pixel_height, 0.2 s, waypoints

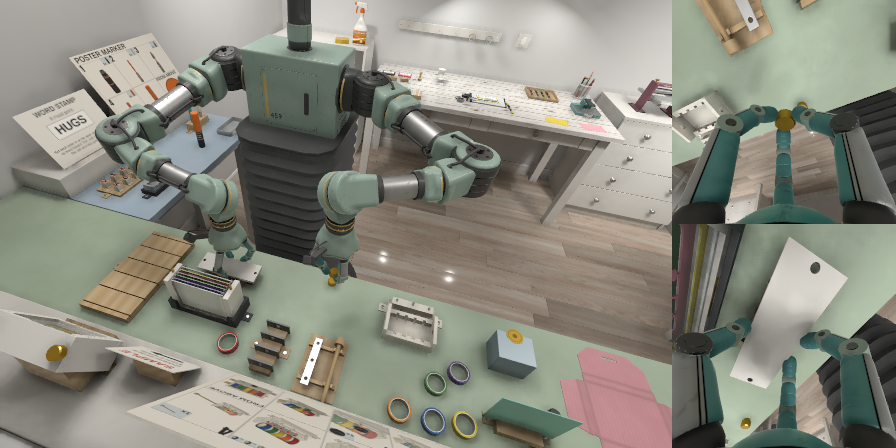R -243 704 573, -1 100 0, 28 0 96, 50, tips 0 -48 147, 19 18 143, -18 18 143. L 36 598 472, 0 100 0, -98 0 18, 20, tips 0 19 146, 14 -8 146, -15 -10 146. Base. Camera 742, 4 68 73, 100 -6 0

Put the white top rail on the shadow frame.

R229249093500500500485t500520497i497490498m504488497 L334270144500500500485t501490496i492506495m510508495 B500500500
